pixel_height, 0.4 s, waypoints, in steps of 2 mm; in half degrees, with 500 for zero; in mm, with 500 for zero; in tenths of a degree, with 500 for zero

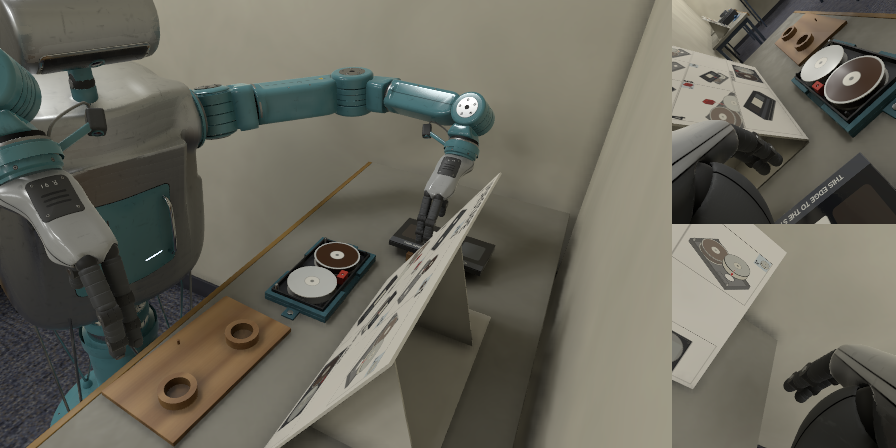R -217 334 366, 0 100 0, 70 0 -71, 96, tips 15 -12 123, 21 106 124, 4 106 125. L 210 492 803, 0 100 -1, 46 1 89, 96, tips 15 12 121, 21 -107 122, 4 -110 122. Base. Camera 1416, 2 53 85, 100 -5 0

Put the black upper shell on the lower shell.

R100306541500500500500 L444227458501507500500t500507498i500495498m500497499 B500500500
